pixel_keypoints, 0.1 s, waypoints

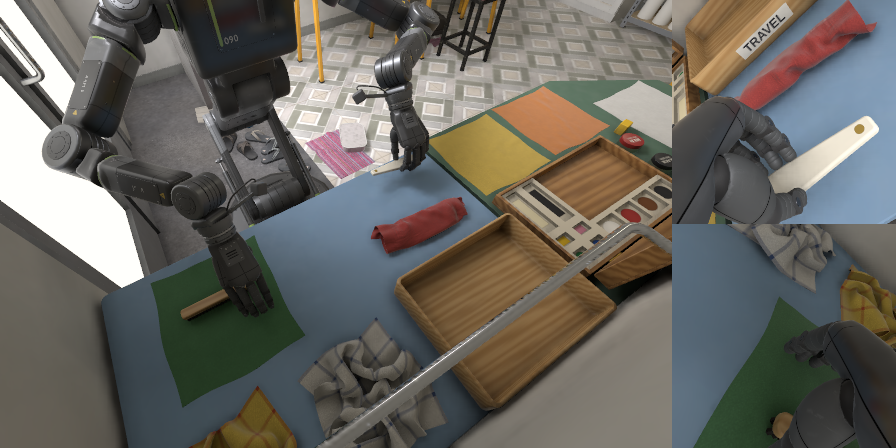R -171 126 687, 2 57 82, 53 69 -49, 96, tips 15 -12 123, 21 105 124, 4 106 125, -13 107 122, -28 105 102. L 170 -164 849, 2 57 82, -45 -73 52, 25, tips 15 -26 124, 21 -65 125, 4 -66 125, -13 -63 121, -28 -62 109. Base. Camera 663, -2 -57 -82

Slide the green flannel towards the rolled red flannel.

R414543511416554510438617510t500500500i500500500m500500500r500500500l500500500 L570350500559400495566411504t500485496i500508497m500506498r500500500l500500500 B500500500
